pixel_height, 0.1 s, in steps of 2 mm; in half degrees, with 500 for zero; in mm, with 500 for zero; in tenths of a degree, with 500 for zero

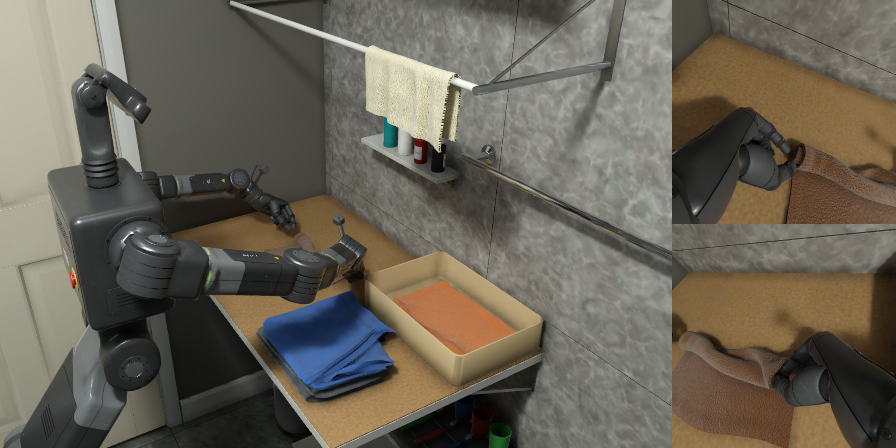R -13 974 1575, -59 67 45, 76 29 58, 0, tips 25 44 122, 17 53 124, 7 45 63, -10 42 56, -22 42 51. L -153 958 1812, 51 64 -57, -53 -29 -80, 2, tips 15 -35 123, 16 -60 125, 6 -43 74, -10 -40 65, -21 -39 59. Base. Camera 1806, 0 46 89, 100 1 0

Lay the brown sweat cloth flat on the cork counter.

R334269416t495526485i506472484m500500500r500500500l500500500 L288217438499497499498t500496499i500505498m500500499r500500500l500500500 B500500500
